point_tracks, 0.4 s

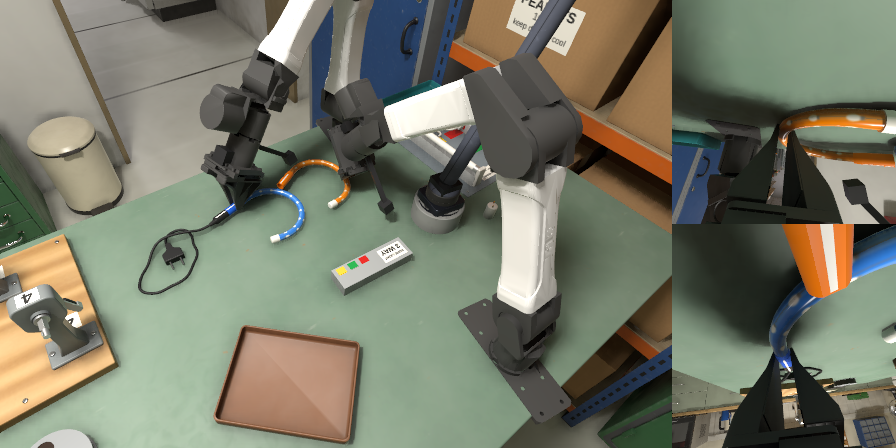R -199 -43 834, -41 86 31, 77 50 -39, 15. L 21 -104 904, -31 6 95, -91 29 -31, 12. Camera 629, 4 -65 -76
0: (257.2, 147.2, 0.797)
1: (230.7, 197.7, 0.841)
2: (242.3, 206.1, 0.827)
10: (365.5, 164.6, 0.790)
11: (338.1, 177.0, 0.899)
12: (351.2, 173.3, 0.909)

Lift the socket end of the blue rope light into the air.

0: (245.0, 134.7, 0.761)
1: (222.2, 192.2, 0.797)
2: (234.9, 198.1, 0.789)
10: (362.5, 166.7, 0.787)
11: (335.8, 177.1, 0.899)
12: (356.6, 173.8, 0.910)
